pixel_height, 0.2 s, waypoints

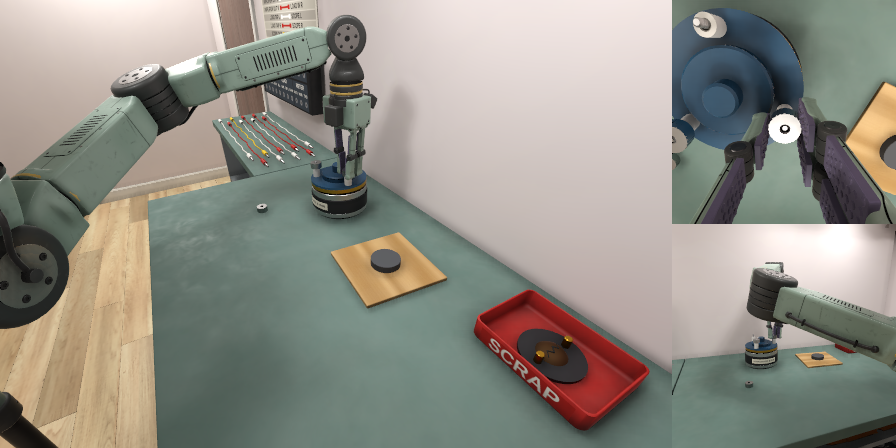R 14 276 662, 0 100 0, 72 1 -69, 23. Base. Camera 403, -2 54 84, 100 4 0

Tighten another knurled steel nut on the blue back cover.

R347166128500557500495 B500500500
